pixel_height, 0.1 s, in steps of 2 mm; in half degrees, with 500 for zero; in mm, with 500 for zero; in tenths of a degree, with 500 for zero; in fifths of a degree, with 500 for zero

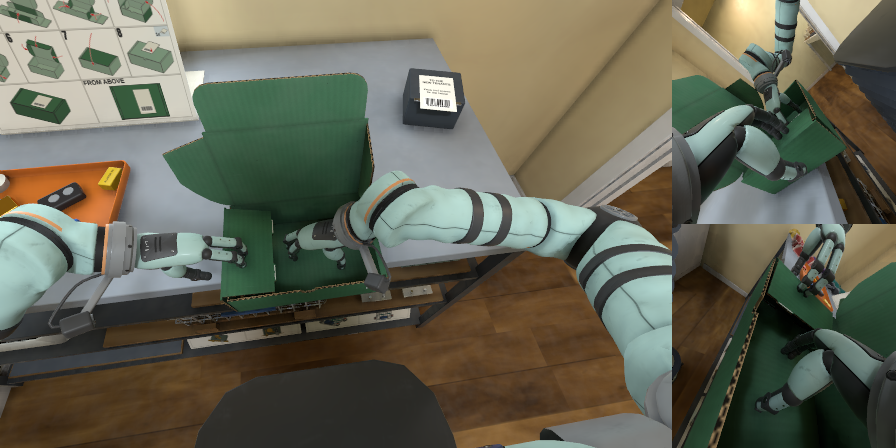R -21 470 205, -1 100 0, -97 -1 24, 69, tips 13 -2 104, 18 78 106, 4 81 104. L -159 417 166, 33 94 10, -90 34 -28, 47, tips 13 -11 104, 18 -70 105, 4 -71 105. Base. Head -8 50. Camera 1304, 2 86 51, 100 -2 0

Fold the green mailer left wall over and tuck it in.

R317260412499500498498t500502501i499501500m500500501 L227270435499500502498t500500500i500501500m499504500 B500500500
